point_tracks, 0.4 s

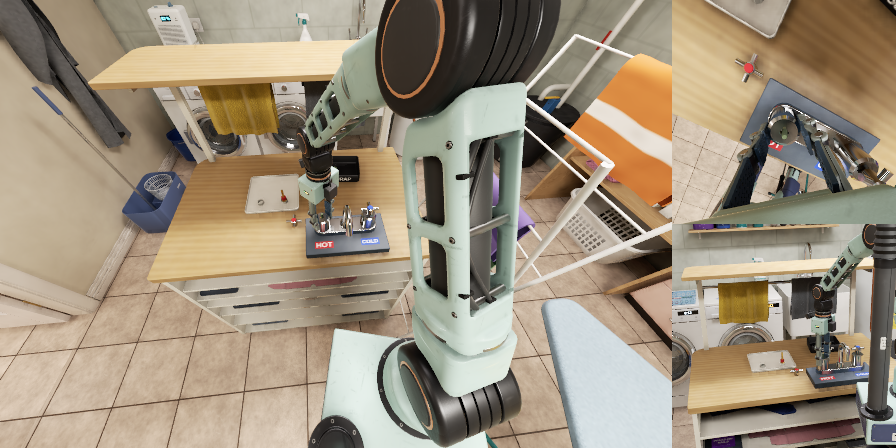R -44 -17 713, 0 60 80, 65 -61 45, 47. Camera 645, 0 -60 -80
0: (319.0, 190.5, 0.617)
1: (314.0, 223.9, 0.698)
2: (328.2, 211.4, 0.728)

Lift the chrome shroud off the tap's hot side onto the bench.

0: (318.0, 178.0, 0.581)
1: (313.9, 213.7, 0.664)
2: (326.8, 202.8, 0.690)
